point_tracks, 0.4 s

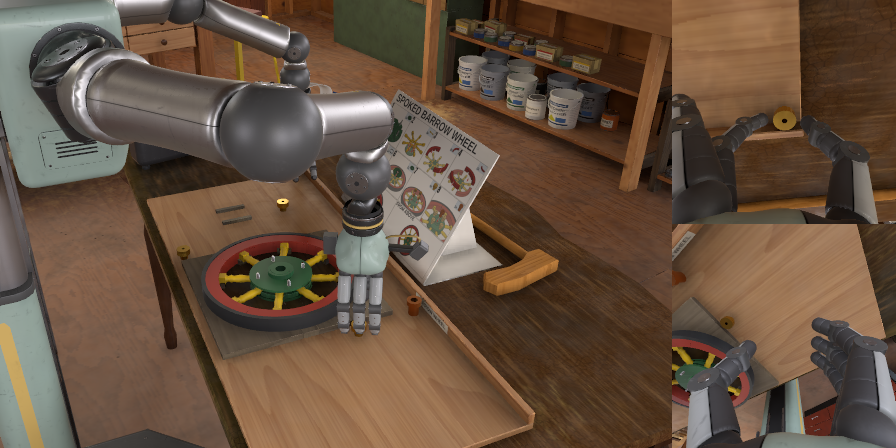R 40 131 1102, 1 87 50, -10 49 -86, 64, tips 0 -42 145, 23 40 146, 0 40 146, -23 40 147. L -101 -156 1857, 0 87 50, -23 -48 84, 37, tips 0 29 145, 23 -99 132, 0 -26 147, -23 -103 129. Base. Camera 1587, 0 -87 -49
0: (361.5, 241.3, 1.043)
1: (362.6, 291.8, 1.138)
2: (358.7, 324.1, 1.066)
3: (0.000, -0.042, 0.145)
4: (0.023, 0.040, 0.146)
5: (0.000, 0.040, 0.146)
6: (-0.023, 0.040, 0.147)
10: (295.3, 120.2, 1.797)
11: (294.4, 158.8, 1.881)
12: (298.5, 167.8, 1.833)
13: (0.000, 0.029, 0.145)
14: (0.023, -0.099, 0.132)
15: (0.000, -0.026, 0.147)
16: (-0.023, -0.103, 0.129)
base: (0.000, 0.000, 0.000)

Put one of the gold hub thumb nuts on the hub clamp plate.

0: (361.4, 241.2, 1.043)
1: (362.5, 291.6, 1.138)
2: (358.5, 324.0, 1.066)
3: (0.000, -0.043, 0.145)
4: (0.023, 0.039, 0.146)
5: (0.000, 0.039, 0.146)
10: (295.6, 122.3, 1.800)
11: (294.7, 160.9, 1.883)
12: (298.8, 169.8, 1.836)
13: (0.000, 0.027, 0.145)
14: (0.023, -0.102, 0.130)
15: (0.000, -0.025, 0.146)
16: (-0.023, -0.103, 0.128)
